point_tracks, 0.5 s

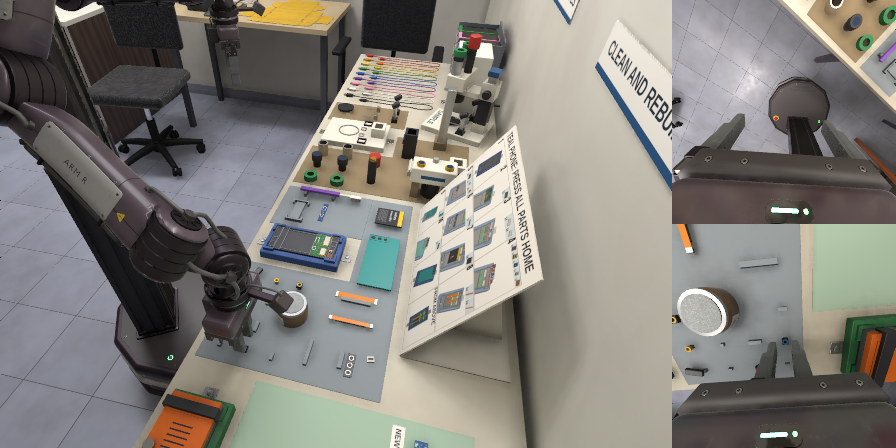R -162 198 684, -2 73 68, -25 65 -72, 20. L -274 -408 1050, -2 74 68, 31 65 -70, 110. Base. Camera 652, 2 -74 -68
0: (230.7, 294.8, 0.603)
1: (246.5, 327.4, 0.698)
2: (236.9, 347.3, 0.670)
10: (224.5, 20.9, 0.969)
11: (235.2, 79.4, 1.005)
12: (229.1, 60.8, 1.095)
base: (0.000, 0.000, 0.000)

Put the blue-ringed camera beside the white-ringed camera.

0: (230.5, 297.0, 0.605)
1: (246.2, 329.5, 0.700)
2: (236.7, 349.4, 0.671)
10: (224.7, 20.9, 0.969)
11: (235.2, 79.4, 1.005)
12: (229.2, 60.9, 1.096)
